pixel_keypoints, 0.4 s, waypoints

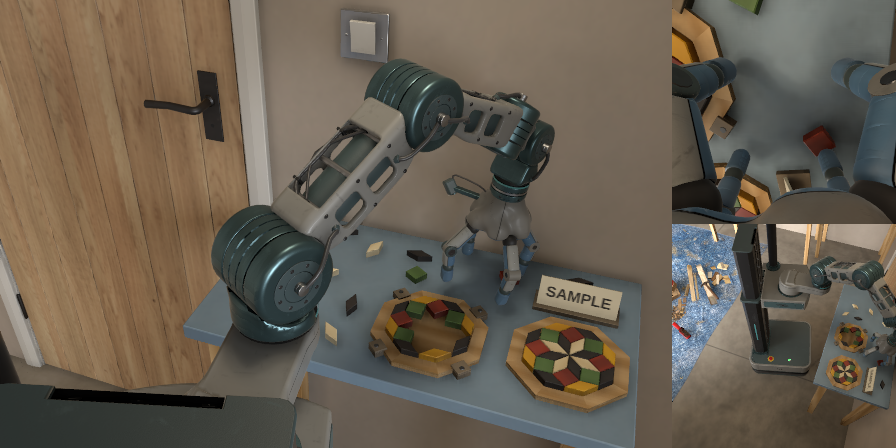R 260 82 1236, -12 83 55, 96 -4 28, 120, tips 0 -69 157, 69 0 157, 0 69 157, -69 0 157. Base. Camera 1626, -1 -81 -58

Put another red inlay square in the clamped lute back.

R667466489614556490684550489t500501500i500500500m500500500r500500500 B500500500
